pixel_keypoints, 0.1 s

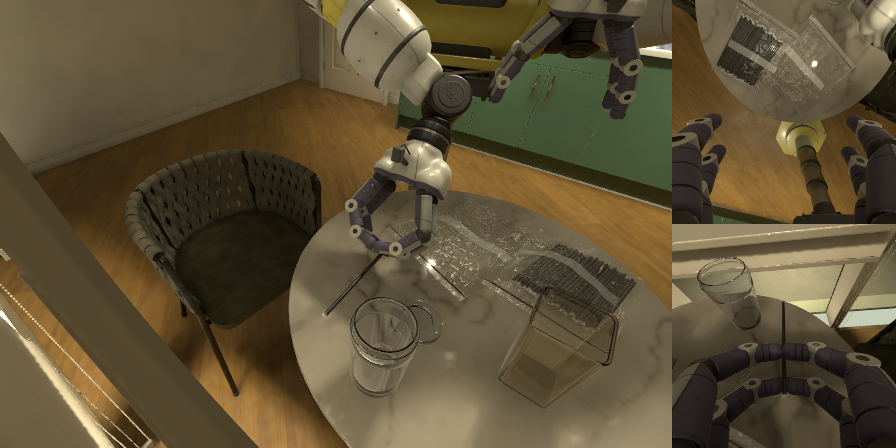R 82 60 683, -42 91 1, -79 -37 49, 0, tips 29 -13 210, 29 10 210, -29 13 211, -29 -13 211. L 466 -274 716, -3 76 65, -95 -22 21, 202, tips 29 117 235, 29 -117 235, -29 -117 235, -29 117 235. Camera 573, 3 -76 -65

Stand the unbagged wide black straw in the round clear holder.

R559442429543533427535528433t500501499i500498499m500497498r500503498 L743212500
